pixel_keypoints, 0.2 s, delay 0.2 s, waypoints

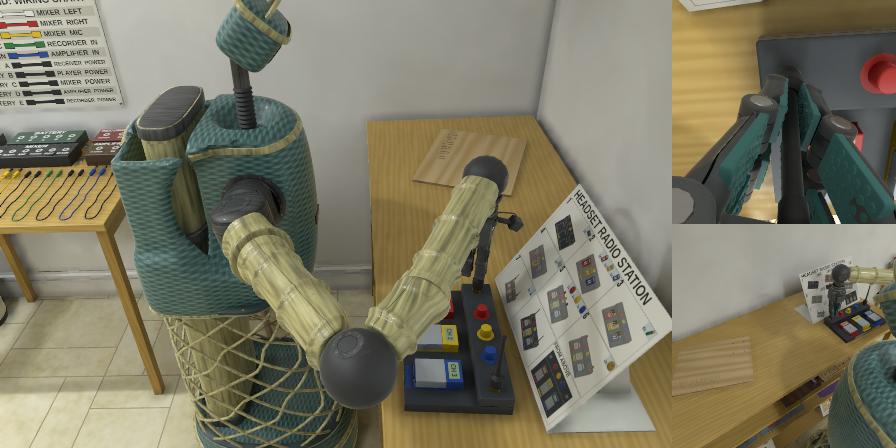R 303 97 1228, 5 81 58, -41 54 -73, 8. Base. Camera 901, -5 -82 -57

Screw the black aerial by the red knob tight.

R644494505644558498635562512 B500500500
